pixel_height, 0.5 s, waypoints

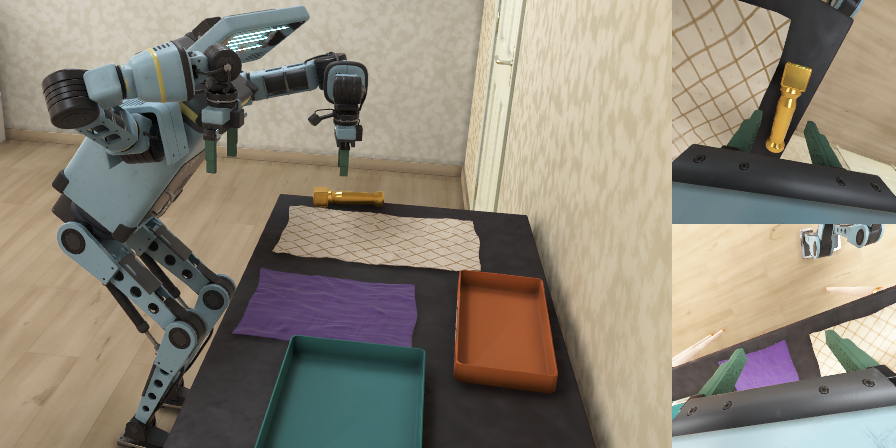R -215 583 1682, 0 100 0, 24 0 97, 110. L 56 716 2047, 0 100 0, -6 0 100, 60. Base. Camera 827, 2 39 92, 100 -5 0

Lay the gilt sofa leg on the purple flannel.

R221158244 L347192036499503500500
